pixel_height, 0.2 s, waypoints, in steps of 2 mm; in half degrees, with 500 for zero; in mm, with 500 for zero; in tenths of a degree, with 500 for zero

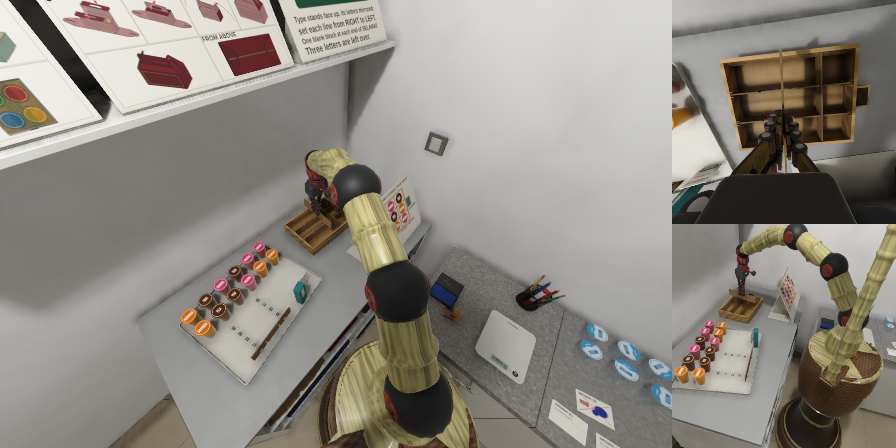R -88 770 754, -4 100 3, 73 1 68, 2. Base. Camera 1748, 0 76 65, 100 0 0

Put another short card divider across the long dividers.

R318210473502494501498
